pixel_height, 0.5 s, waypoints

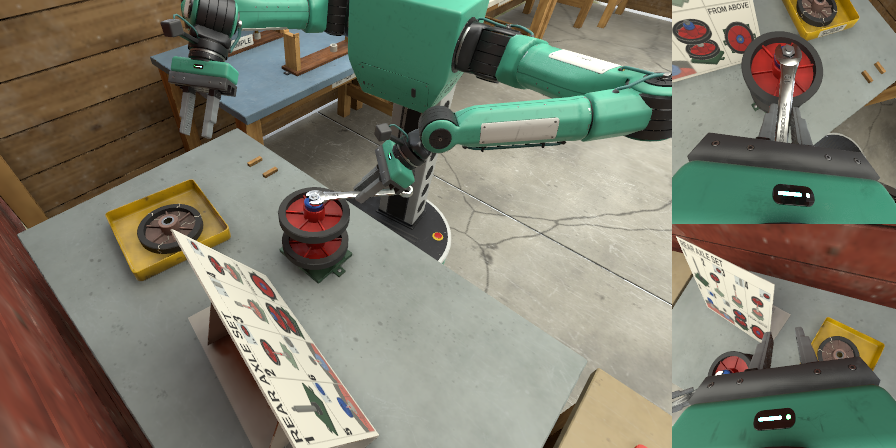R -251 408 614, -16 72 -68, -97 1 24, 33. L 64 567 623, -66 75 -3, -8 -2 100, 20. Base. Camera 764, 1 73 68, 100 -2 0

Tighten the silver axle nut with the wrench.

R195129356500500500500 L359202197499531501480 B500500500
